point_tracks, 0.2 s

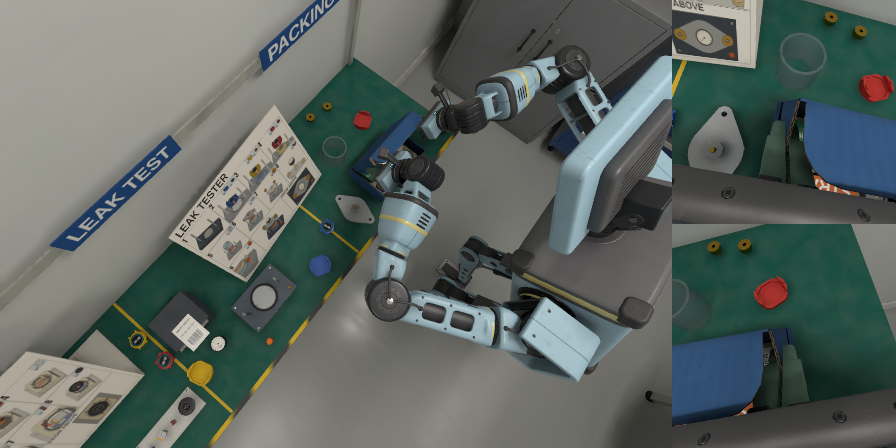R 234 -313 994, -53 -18 83, 61 -76 23, 1. L 105 -160 947, -53 -19 83, 63 -74 23, 1. Base. Camera 1003, 6 -25 -97
0: (442.1, 118.0, 0.895)
1: (408.8, 123.9, 0.992)
2: (412.6, 119.2, 0.997)
10: (398.8, 170.9, 0.848)
11: (372.9, 166.1, 0.950)
12: (368.5, 171.2, 0.945)
base: (0.000, 0.000, 0.000)

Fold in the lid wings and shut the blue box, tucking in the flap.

0: (444.8, 128.4, 0.911)
1: (409.9, 128.4, 0.998)
2: (413.7, 124.2, 1.003)
10: (405.3, 177.2, 0.868)
11: (375.7, 168.7, 0.959)
12: (371.9, 173.7, 0.955)
